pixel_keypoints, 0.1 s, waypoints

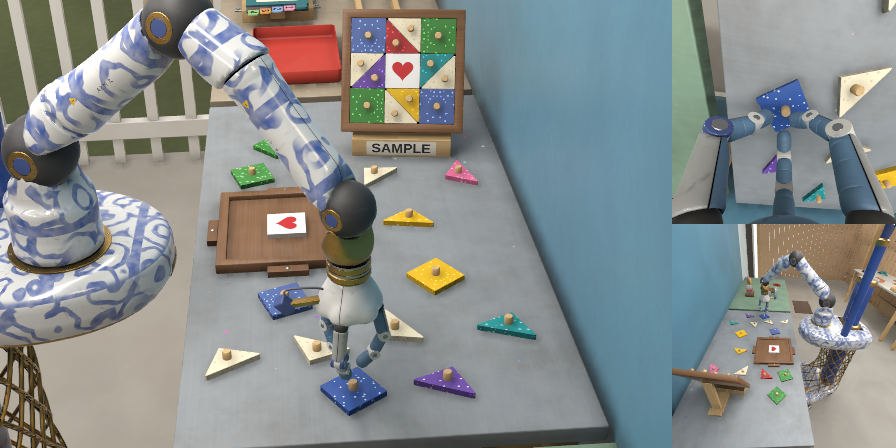R 21 192 1436, 2 84 54, 30 -52 80, 20, tips 0 -23 146, 13 8 145, -13 8 145. Base. Camera 991, -2 -85 -53

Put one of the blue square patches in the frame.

R512599500510713502518691498t500506498i495497498m505497498 B500500500
